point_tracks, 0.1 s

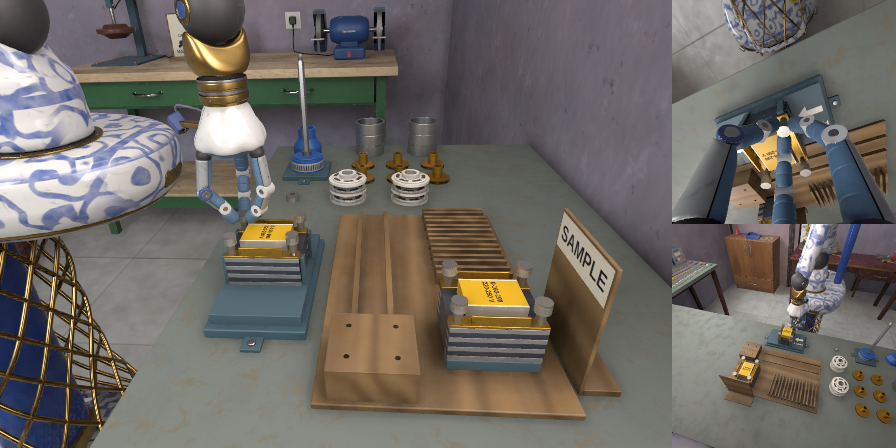R -129 -18 603, 4 88 47, 84 -28 45, 11, tips 0 -14 147, 12 6 147, -11 7 147. Base. Camera 355, -3 -88 -47
0: (228.2, 123.8, 0.546)
1: (230.9, 212.8, 0.596)
2: (252.3, 206.6, 0.610)
3: (0.000, -0.014, 0.147)
4: (0.012, 0.006, 0.147)
5: (-0.011, 0.007, 0.147)
base: (0.000, 0.000, 0.000)

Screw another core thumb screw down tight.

0: (227.9, 123.9, 0.547)
1: (234.1, 210.2, 0.603)
2: (248.7, 209.3, 0.604)
3: (0.000, -0.010, 0.145)
4: (0.006, 0.004, 0.144)
5: (-0.005, 0.003, 0.144)
